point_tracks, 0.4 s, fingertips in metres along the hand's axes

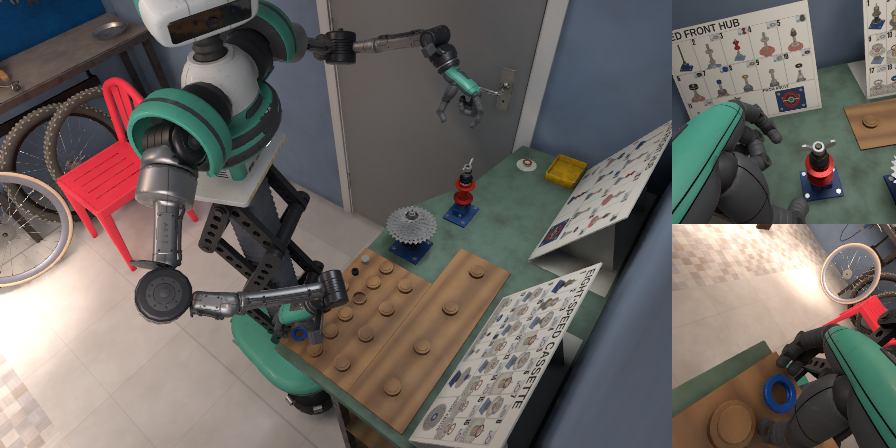R -89 265 1089, 10 66 74, -97 -9 21, 54, tips 15 12 124, 23 81 125, 6 81 125, -10 40 66, -22 40 59. L 317 -263 1170, -10 90 43, -88 -28 38, 40, tips 15 -9 117, 15 -85 118, 6 -43 75, -9 -40 66, -21 -39 60. Base. Camera 995, -10 -66 -74
0: (289.2, 306.6, 1.000)
1: (312.8, 334.7, 1.081)
2: (283.6, 330.5, 1.097)
3 thumb: (0.015, 0.012, 0.124)
4 index: (0.023, 0.081, 0.125)
5 middle: (0.006, 0.081, 0.125)
6 ring: (-0.010, 0.040, 0.066)
7 little: (-0.022, 0.040, 0.059)
10: (467.3, 73.8, 1.118)
11: (445.7, 119.7, 1.181)
12: (468.6, 124.1, 1.158)
13 thumb: (0.015, -0.009, 0.117)
14 index: (0.015, -0.085, 0.118)
15 middle: (0.006, -0.043, 0.075)
16 ring: (-0.009, -0.040, 0.066)
17 little: (-0.021, -0.039, 0.060)
base: (0.000, 0.000, 0.000)

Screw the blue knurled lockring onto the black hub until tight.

0: (289.1, 306.7, 1.000)
1: (308.9, 334.2, 1.084)
2: (287.5, 331.2, 1.095)
3 thumb: (0.015, 0.023, 0.124)
4 index: (0.023, 0.071, 0.125)
5 middle: (0.006, 0.072, 0.125)
6 ring: (-0.009, 0.040, 0.066)
10: (467.4, 73.9, 1.118)
11: (445.8, 119.7, 1.181)
12: (468.7, 124.2, 1.158)
13 thumb: (0.016, -0.009, 0.117)
14 index: (0.015, -0.084, 0.118)
16 ring: (-0.009, -0.040, 0.065)
